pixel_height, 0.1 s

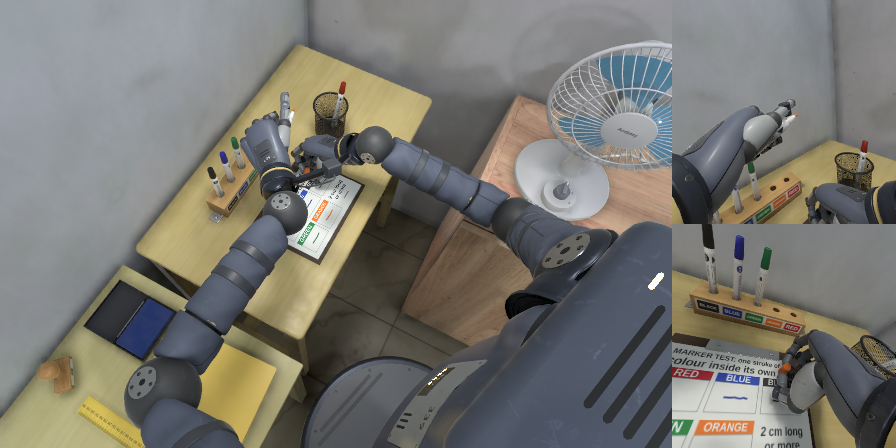R -37 853 538, -28 95 -13, -70 -11 70, 5, tips 18 32 106, 19 60 108, 6 45 63, -10 43 56, -22 42 51. L -81 677 536, 12 62 78, 56 60 -57, 0, tips 63 -91 87, 22 -43 68, 5 -48 61, -13 -44 54, -29 -45 53. Base. Camera 869, 3 90 44, 100 -4 0

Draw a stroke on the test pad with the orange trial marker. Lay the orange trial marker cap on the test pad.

R305169037499500500506t499496500i499505500m500499503r500499502l501500500 L280126192t500501501i501497495m500498499r500499499l500500500 B500500500
